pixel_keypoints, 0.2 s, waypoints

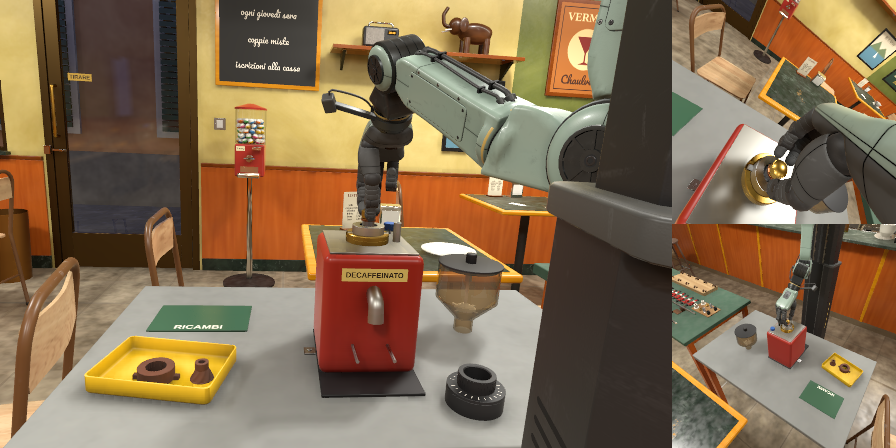R 61 -28 806, -5 98 20, 2 -20 98, 31, tips 20 30 149, 31 81 150, 8 80 149, -14 48 75. Camera 418, 5 -98 -21

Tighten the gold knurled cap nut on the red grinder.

R537374499537479505529471496t500501500i499500500m500500500r500500503
